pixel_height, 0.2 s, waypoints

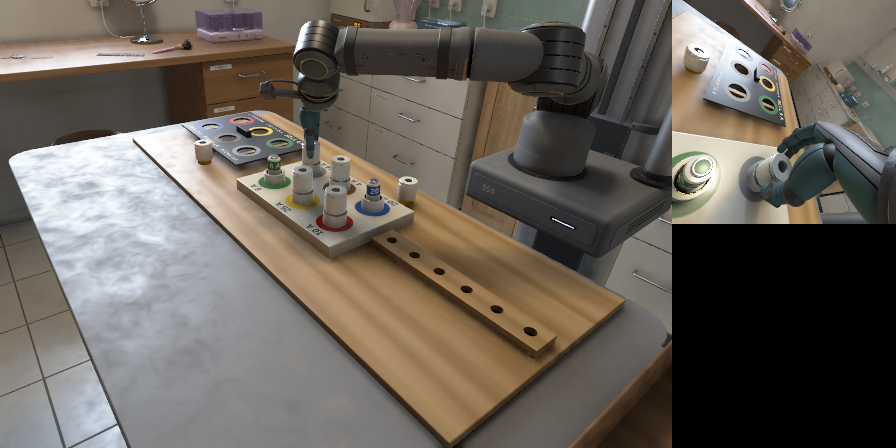R -32 324 808, 0 100 0, 0 0 100, 42, tips 12 12 104, 20 67 105, 6 67 105. Base. Camera 408, 2 52 86, 100 -4 0

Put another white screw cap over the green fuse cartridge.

R310131110501500500499t500499500i500500500m500501500 B500501500
